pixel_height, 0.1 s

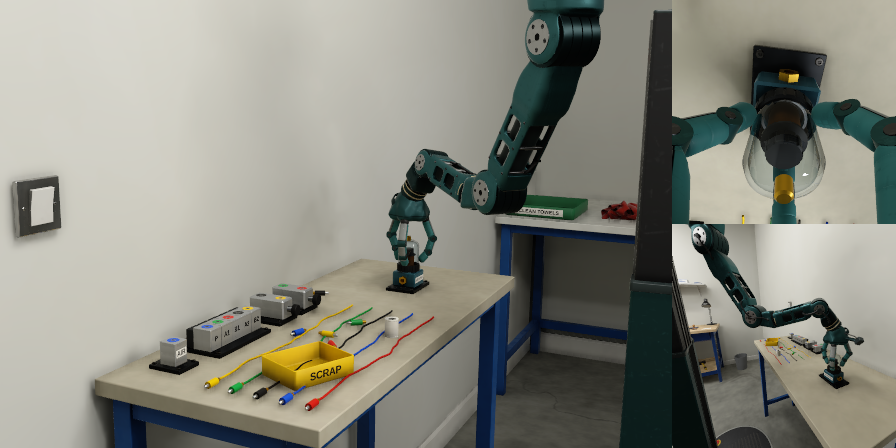R 177 441 1947, 0 100 0, 64 0 -77, 48, tips 0 -32 152, 28 16 152, -28 16 152. Base. Camera 519, 0 18 98, 100 0 0

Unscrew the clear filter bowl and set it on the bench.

R408256077500491500482t500510497i488494495m512494495 B500500500
